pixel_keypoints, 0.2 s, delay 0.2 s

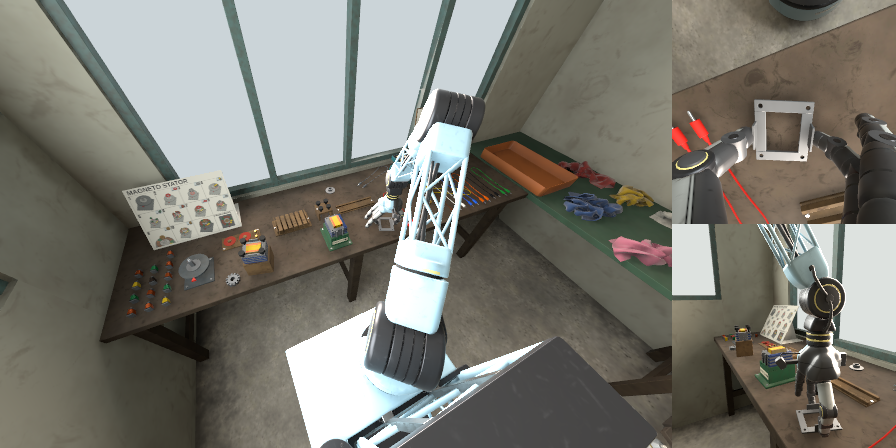R 266 -15 1191, 0 65 76, -100 -1 1, 74, tips 0 -51 176, 30 100 174, 0 46 178, -30 100 174. Camera 925, 0 -65 -76

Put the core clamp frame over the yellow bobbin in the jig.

R554455451557481455542481455t500515498i500500500m500478496r500500500
